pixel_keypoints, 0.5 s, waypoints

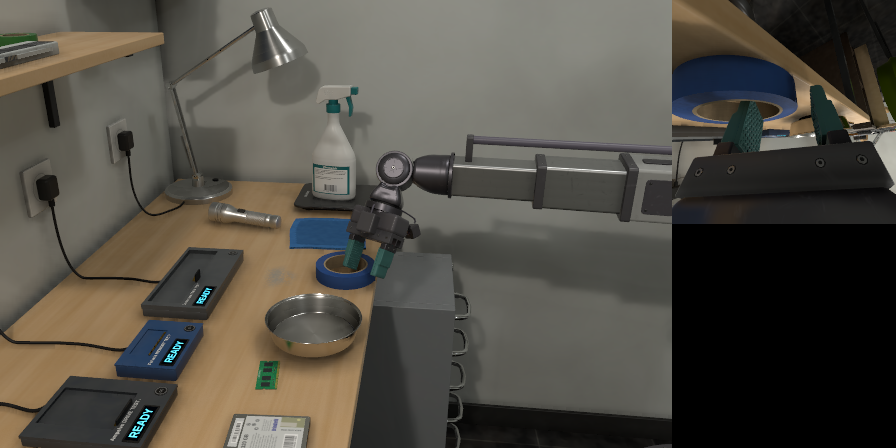R 53 77 1182, -31 95 -6, 79 23 -57, 52. Base. Camera 553, 0 -92 -38

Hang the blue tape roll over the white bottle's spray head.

R544474491513562499542576502
